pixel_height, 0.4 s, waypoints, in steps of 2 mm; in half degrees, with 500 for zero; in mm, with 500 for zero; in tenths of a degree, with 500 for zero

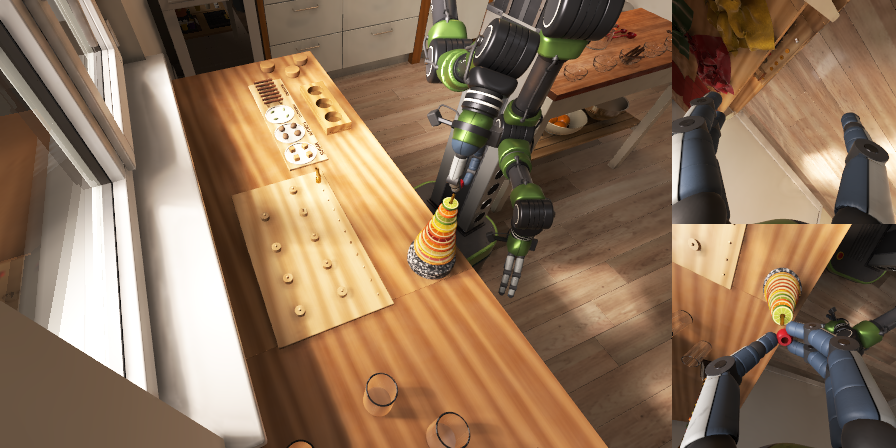R 238 515 505, 6 100 -4, 57 0 82, 9, tips 0 -15 145, 12 11 146, -12 11 146. L 482 923 521, -8 89 -45, 40 45 80, 126, tips 0 75 145, 12 -74 147, -12 -74 147. Base. Camera 1640, 0 79 61, 100 0 0

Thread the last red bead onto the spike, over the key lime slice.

R457181559500500500491t500504499i500496498m500498500 B500500500
